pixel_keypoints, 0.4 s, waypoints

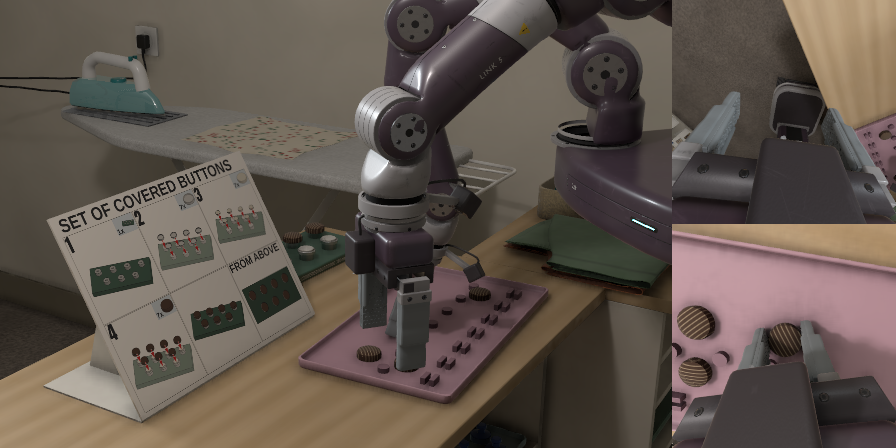R 98 159 1682, -28 89 35, 16 -32 94, 37. L 57 115 1083, 0 94 33, -33 -31 89, 94. Base. Camera 1503, 0 -94 -33

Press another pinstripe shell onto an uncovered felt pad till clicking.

R579506497555614500558598494 L556501500534632500575699500 B500500501
